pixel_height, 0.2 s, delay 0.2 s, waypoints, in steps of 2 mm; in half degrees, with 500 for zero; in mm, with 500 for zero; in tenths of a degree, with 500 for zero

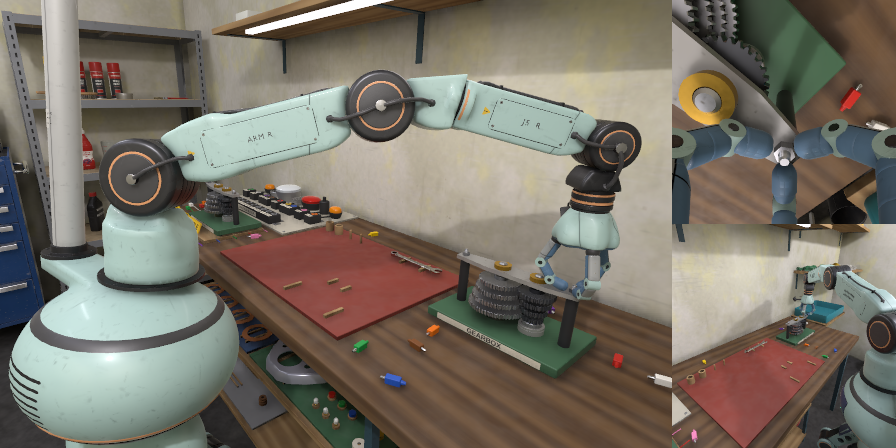R 410 319 628, 0 100 0, 77 0 -64, 18, tips 0 -17 133, 14 8 132, -14 9 132. Base. Camera 1246, 0 30 95, 100 -1 0

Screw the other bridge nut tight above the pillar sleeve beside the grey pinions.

R573291463499401500499t500500500i500500500m500500500 B500500500
